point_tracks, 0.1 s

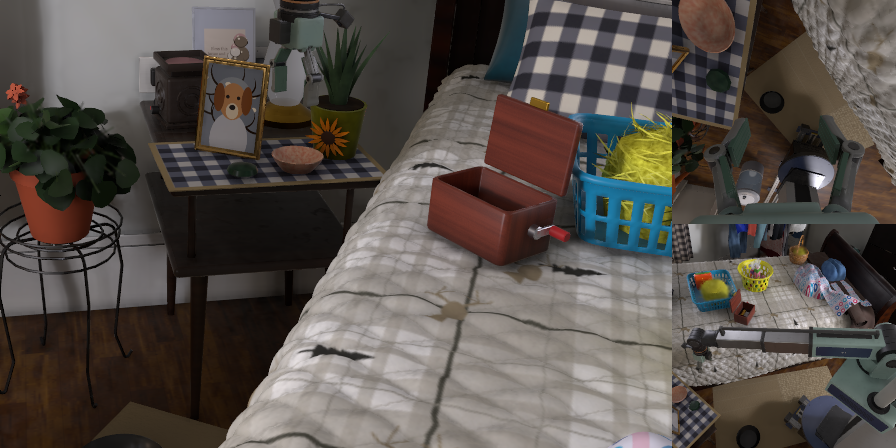R -69 -216 1572, -7 91 41, 62 36 -70, 76. Base. Camera 1208, 8 -91 -41
0: (297.5, 21.1, 1.522)
1: (276.9, 85.4, 1.605)
2: (311.1, 100.8, 1.538)
base: (0.000, 0.000, 0.000)

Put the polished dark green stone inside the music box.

0: (273.5, 28.1, 1.581)
1: (254.4, 89.5, 1.665)
2: (286.9, 105.0, 1.597)
